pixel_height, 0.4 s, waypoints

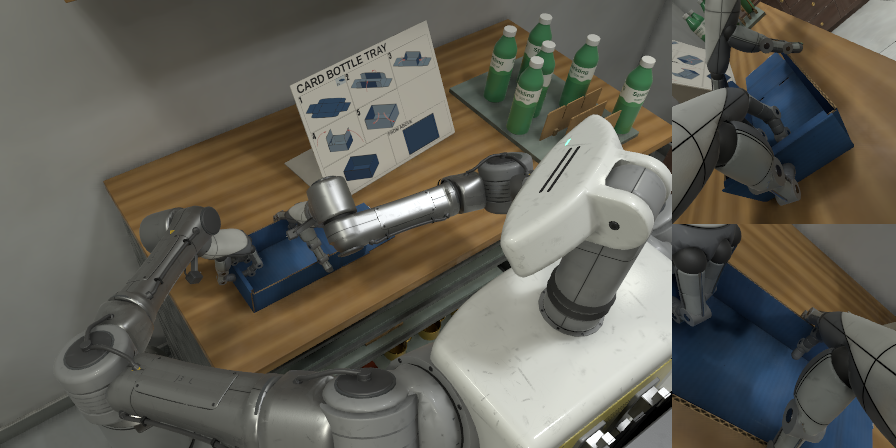R -56 1067 857, 8 99 -12, -53 14 84, 104, tips 6 -31 123, 28 151 108, 7 110 135, -18 153 109. L -189 1072 790, 2 100 4, -84 3 -54, 2, tips 17 -35 122, 25 -57 120, 7 -50 66, -11 -46 60. Base. Camera 1115, 1 75 66, 100 -1 0

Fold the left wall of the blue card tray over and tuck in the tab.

R304252036498500499500t500499499i501497503m501506498r501499502 L237281026509500481498t503474489i497509494m500501502r500500501 B500500500
